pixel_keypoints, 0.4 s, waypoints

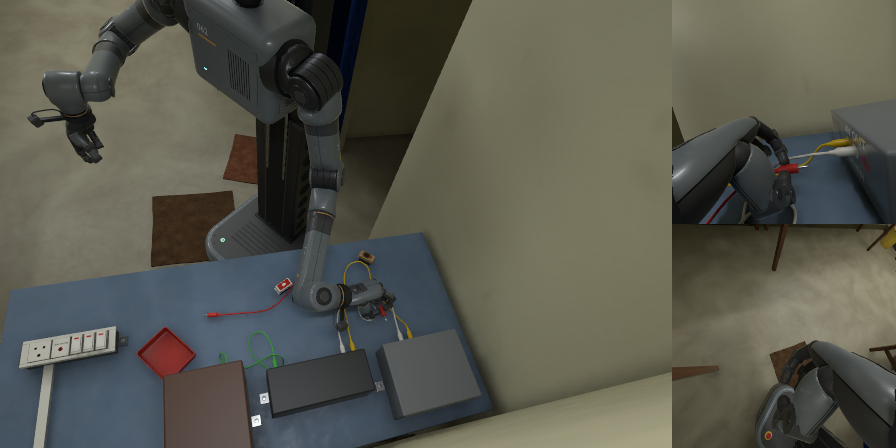R -644 -166 1046, 26 81 52, -68 -23 70, 6, tips 17 30 108, 25 62 109, 6 44 75, -13 40 67. L 133 236 1081, 48 60 64, -76 65 -4, 1, tips 18 -31 108, 24 -52 109, 6 -45 63, -14 -43 56. Base. Camera 1049, 15 -53 -83

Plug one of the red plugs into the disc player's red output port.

R233343500262408503260406497t500500500i500500500m500500500r500500500 L529596496546631496549627496t502493498i500507495m500500500r500501501 B500500500
